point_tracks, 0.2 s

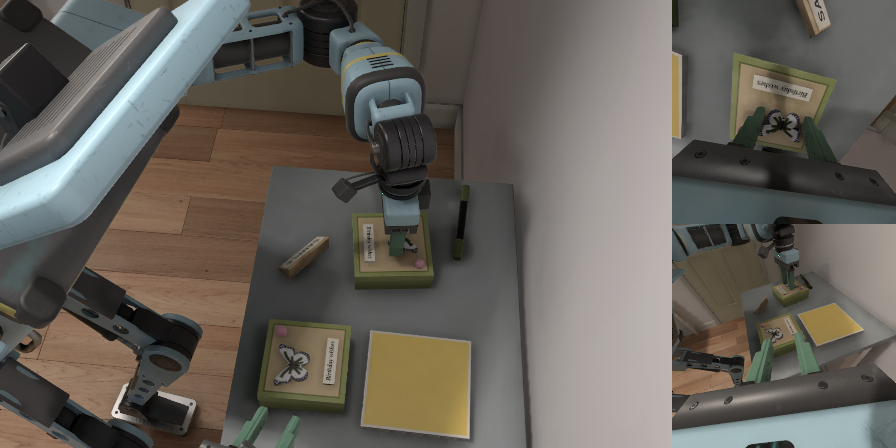R -70 234 894, 31 -44 84, 95 22 -24, 30. L 91 14 1194, -1 59 81, -4 -81 59, 53. Base. Camera 1027, 0 -59 -81
0: (231.4, 499.8, 0.793)
1: (255.5, 417.3, 0.900)
2: (295.4, 429.2, 0.888)
10: (398.9, 183.0, 1.097)
11: (391.3, 213.1, 1.215)
12: (395.1, 251.0, 1.173)
base: (0.000, 0.000, 0.000)

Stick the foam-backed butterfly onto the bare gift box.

10: (399.9, 179.9, 1.091)
11: (393.2, 220.7, 1.198)
12: (395.0, 237.7, 1.179)
